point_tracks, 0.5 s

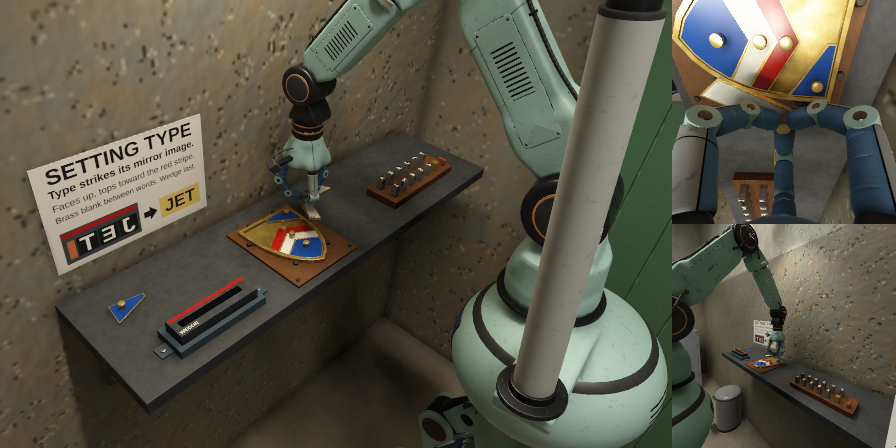R -65 -51 1099, -7 80 60, -34 -58 74, 7, tips 0 -12 131, 10 5 132, -10 6 132. Base. Camera 691, 8 -80 -60
0: (305.8, 146.5, 1.027)
1: (305.5, 201.8, 1.089)
2: (301.5, 194.6, 1.109)
3: (0.000, -0.012, 0.131)
4: (0.010, 0.005, 0.132)
5: (-0.010, 0.006, 0.132)
base: (0.000, 0.000, 0.000)

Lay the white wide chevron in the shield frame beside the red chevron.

0: (273.7, 165.4, 1.025)
1: (271.6, 219.6, 1.086)
2: (275.1, 212.6, 1.106)
3: (0.000, 0.005, 0.118)
4: (-0.012, -0.007, 0.110)
5: (0.012, -0.007, 0.110)
